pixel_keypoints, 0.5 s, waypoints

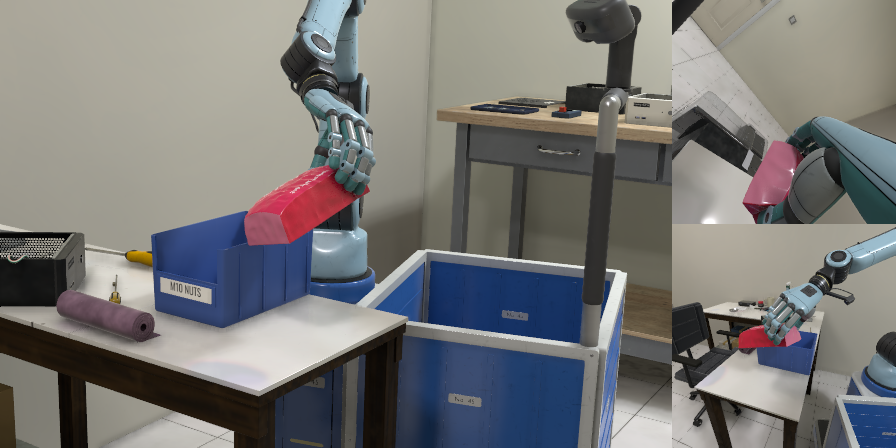R -3 -64 1591, -22 95 -22, 68 -1 -73, 85, tips 19 3 149, 25 105 150, 5 106 149, -15 104 145, -33 103 130. Camera 520, 2 -97 -23

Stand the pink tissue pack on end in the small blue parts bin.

R480249496468363506488348502t500510501i500495500m500498500r500498500l500501500
